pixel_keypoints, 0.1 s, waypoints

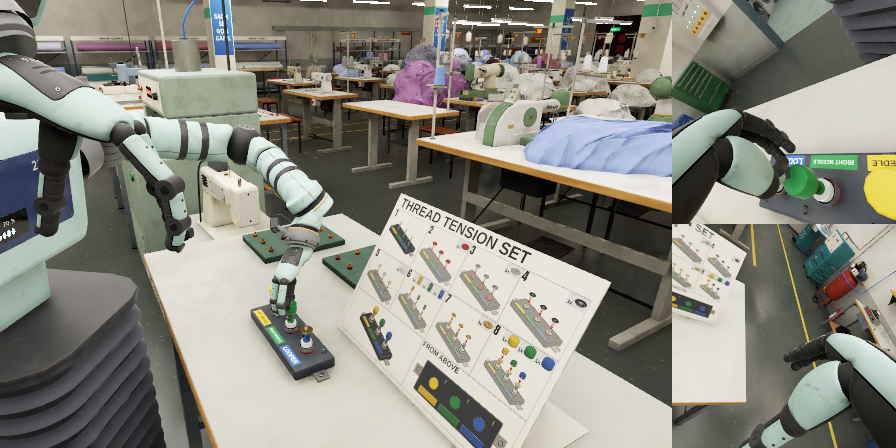R -154 2 308, 1 93 37, 99 5 -14, 81, tips 13 -10 103, 18 89 104, 3 90 105. L -92 155 845, 0 94 34, 30 -32 90, 4, tips 10 -47 95, 20 -63 106, 5 -63 105. Base. Camera 1336, -1 -93 -37

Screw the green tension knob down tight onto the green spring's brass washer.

R243216522216488516348498517 L451513515462586545445615483t505561506i500501500m501500500 B500500501
